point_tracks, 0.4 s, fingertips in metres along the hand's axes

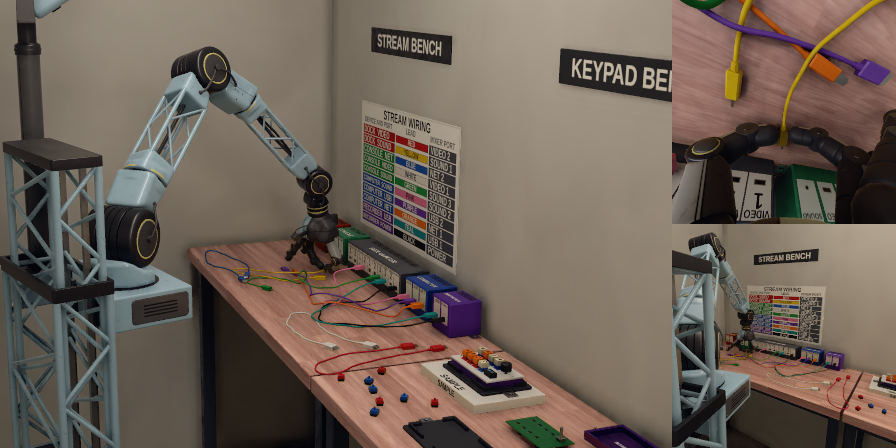R -33 130 3012, 10 91 41, -66 -25 71, 10, tips 0 -18 158, 30 125 157, 0 15 160, -30 125 157. Base. Camera 818, 1 -97 -23
0: (319.1, 230.4, 2.963)
1: (326.8, 269.6, 3.002)
2: (320.0, 266.6, 3.023)
3 thumb: (0.000, -0.018, 0.158)
4 index: (0.030, 0.125, 0.157)
5 middle: (0.000, 0.015, 0.160)
6 ring: (-0.030, 0.125, 0.157)
base: (0.000, 0.000, 0.000)

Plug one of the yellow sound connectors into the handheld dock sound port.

0: (319.1, 230.3, 2.963)
1: (325.6, 269.0, 3.005)
2: (321.1, 267.1, 3.019)
3 thumb: (0.000, -0.015, 0.157)
4 index: (0.030, 0.124, 0.157)
5 middle: (0.000, 0.009, 0.158)
base: (0.000, 0.000, 0.001)
